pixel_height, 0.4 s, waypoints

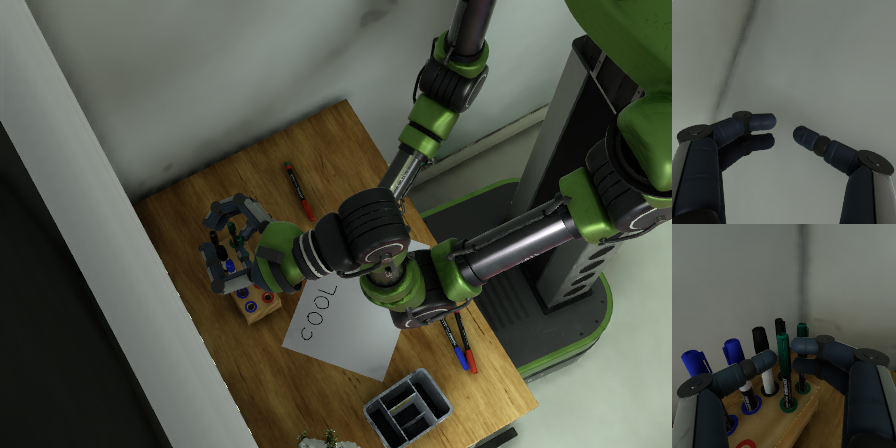R -205 1833 667, -96 3 28, 28 -1 96, 14, tips 0 -16 129, 12 15 131, -12 15 131. L -184 1254 467, -88 27 38, -30 30 -91, 17, tips 0 18 130, 12 -16 131, -12 -16 131. Base. Camera 1962, -1 93 36, 100 1 0

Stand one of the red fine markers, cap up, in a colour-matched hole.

R244241135500499502502t500499500i500501500m500501500 L204233708500500500501t500500500i500500500m500500500 B499500500
